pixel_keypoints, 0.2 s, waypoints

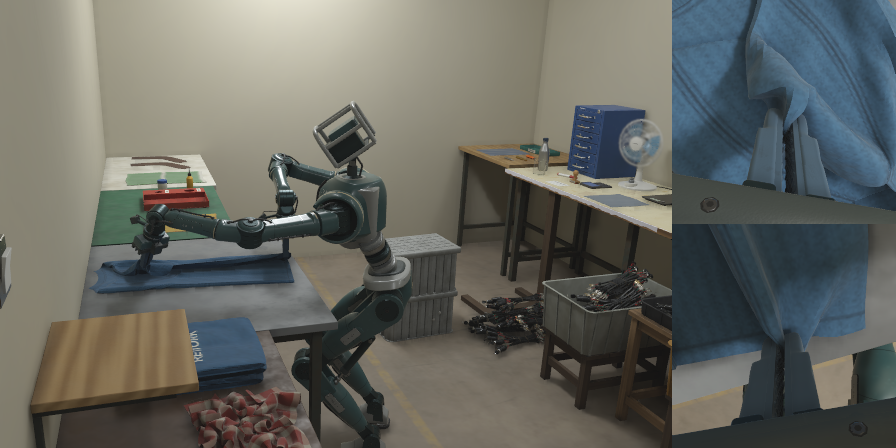R -185 107 2363, -2 96 28, -18 -28 94, 4. L -646 133 2171, -36 77 52, 65 -19 74, 5. Base. Camera 1639, 2 -96 -29

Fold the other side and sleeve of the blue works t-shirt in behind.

R449497501449544503449542499 L317521502312561500308562504 B500500500
